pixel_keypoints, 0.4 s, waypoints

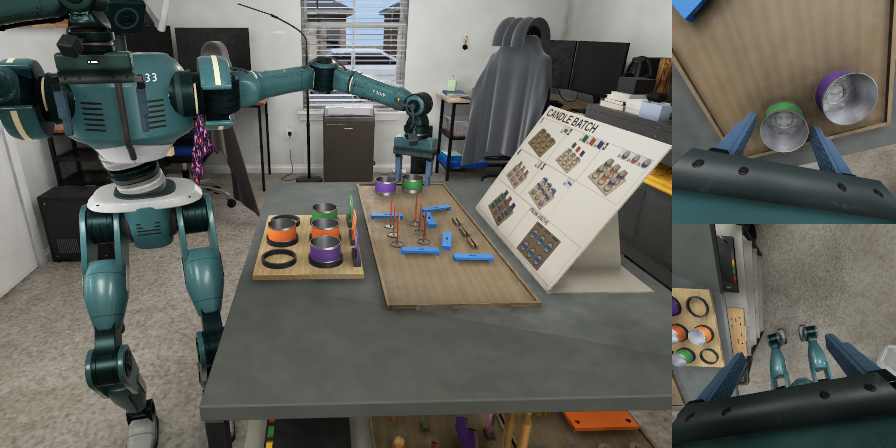R -396 -170 810, 0 92 38, -95 12 -28, 110. L 217 -126 1324, -1 92 39, -88 -19 43, 74. Base. Camera 430, 0 -92 -38

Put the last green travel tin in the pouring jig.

R259243500 L578373501560432501591439501 B500500500
